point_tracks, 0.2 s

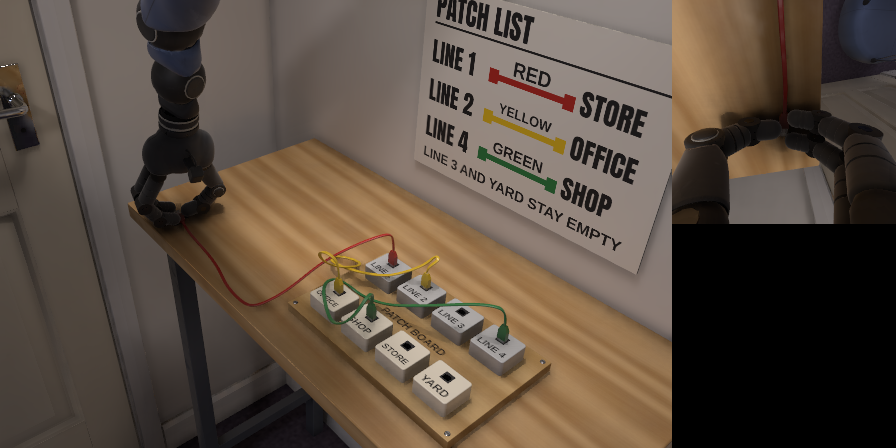R -266 -14 1102, -15 75 64, -89 18 -42, 5, tips 0 -15 158, 15 13 160, -15 12 160. Base. Camera 605, 1 -83 -55
0: (178.0, 157.2, 1.025)
1: (185.4, 213.5, 1.107)
2: (171.0, 216.1, 1.097)
3: (0.000, -0.015, 0.158)
4: (0.015, 0.013, 0.160)
5: (-0.015, 0.012, 0.160)
base: (0.000, 0.000, 0.000)

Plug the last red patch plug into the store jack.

0: (178.1, 157.1, 1.025)
1: (184.1, 213.6, 1.106)
2: (172.4, 215.8, 1.098)
3: (0.000, -0.012, 0.157)
4: (0.015, 0.011, 0.159)
5: (-0.015, 0.009, 0.159)
